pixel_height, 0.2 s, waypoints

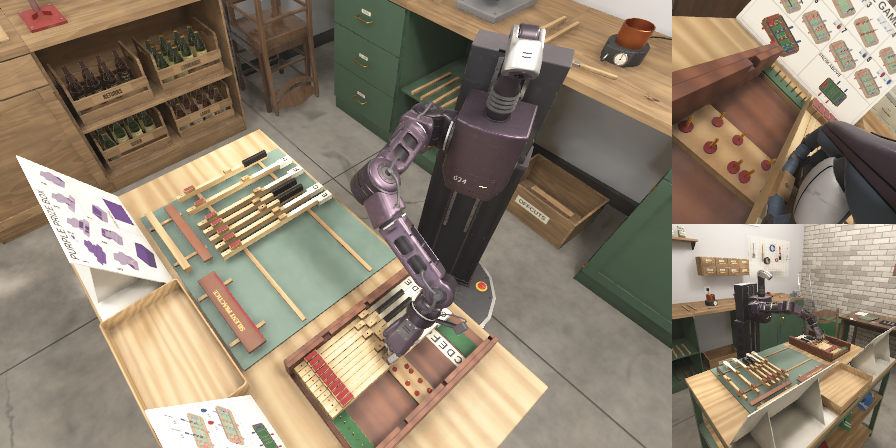R 150 917 346, -2 100 1, -77 -1 -64, 13, tips 14 21 91, 14 55 92, 6 38 54, -8 35 48, -18 35 44. Base. Camera 967, 0 78 62, 100 0 0

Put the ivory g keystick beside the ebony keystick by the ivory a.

R398354049500500500511t499491499i499510499m500499502r500500502l500500501
